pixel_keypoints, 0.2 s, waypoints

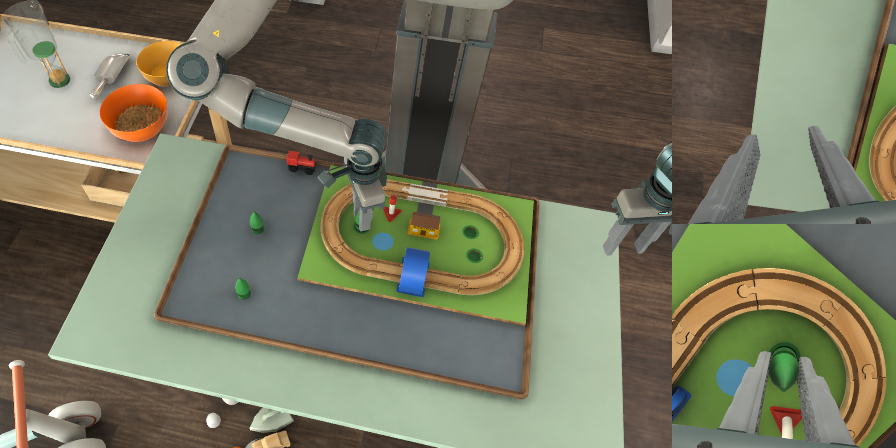R 58 -12 1380, 1 55 84, -30 -80 53, 29. L 566 44 1205, 0 55 84, -100 7 -4, 52. Base. Camera 1203, -1 -55 -84

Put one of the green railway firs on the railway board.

R526444503527502504521481501 L811480500 B500500500
